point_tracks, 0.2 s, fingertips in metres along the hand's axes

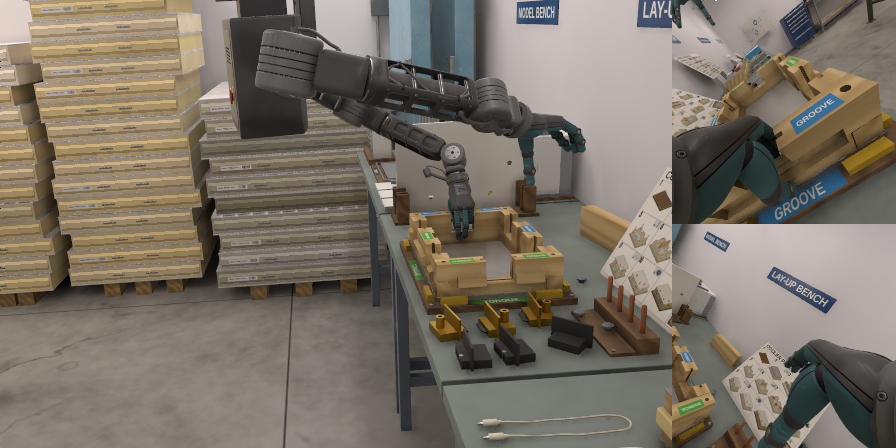R 415 -118 1293, 41 78 47, 75 -59 31, 96, tips 15 -12 123, 21 106 124, 4 106 125, -13 107 122. L 351 23 1910, 8 96 28, -6 -28 96, 34, tips 14 -23 124, 23 -72 125, 6 -73 126, -10 -43 55. Base. Camera 657, -6 -95 -30
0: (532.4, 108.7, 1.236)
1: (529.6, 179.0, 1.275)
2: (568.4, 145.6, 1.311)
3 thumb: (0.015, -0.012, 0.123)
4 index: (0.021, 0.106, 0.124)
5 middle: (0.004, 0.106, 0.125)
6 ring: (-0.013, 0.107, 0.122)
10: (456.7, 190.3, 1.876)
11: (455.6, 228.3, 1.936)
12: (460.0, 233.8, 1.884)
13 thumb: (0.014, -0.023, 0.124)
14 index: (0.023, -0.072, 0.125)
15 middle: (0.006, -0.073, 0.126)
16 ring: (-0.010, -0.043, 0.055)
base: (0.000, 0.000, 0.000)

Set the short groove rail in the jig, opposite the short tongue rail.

0: (532.3, 108.7, 1.236)
1: (529.6, 179.0, 1.275)
2: (568.4, 145.5, 1.311)
10: (456.7, 190.1, 1.876)
11: (455.3, 227.7, 1.940)
12: (460.4, 233.9, 1.881)
13 thumb: (0.014, -0.019, 0.124)
14 index: (0.023, -0.077, 0.125)
15 middle: (0.006, -0.078, 0.126)
